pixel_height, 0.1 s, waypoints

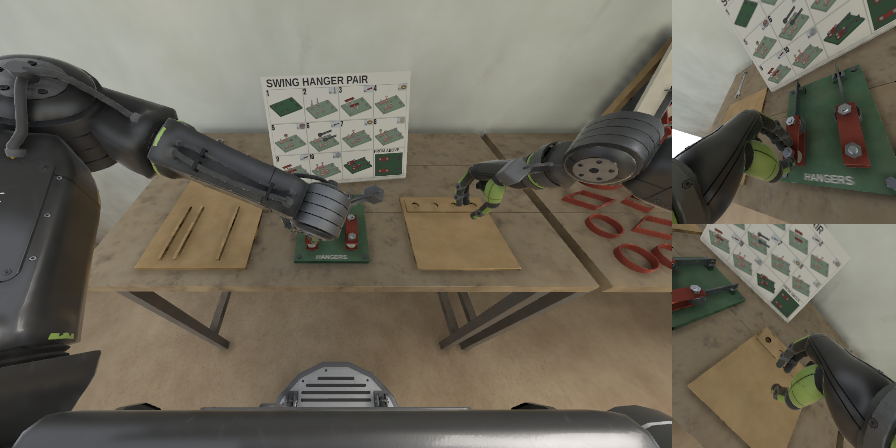R 286 344 336, 1 100 -1, -25 1 97, 24, tips 15 27 124, 24 66 125, 6 66 125, -10 40 66, -21 39 59. L -57 411 314, -2 100 4, 44 4 -89, 14, tips 15 -32 124, 24 -62 125, 7 -62 125, -10 -41 65, -21 -39 58. Base. Head 0 50. Camera 463, 0 77 64, 100 0 0

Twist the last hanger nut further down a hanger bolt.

R469206120500501500501t500500500i500500500m501500500r500500500l500500499 L310234052500573499495t500497499i500501500m500503500r500499497l500499497 B500500500 E497499
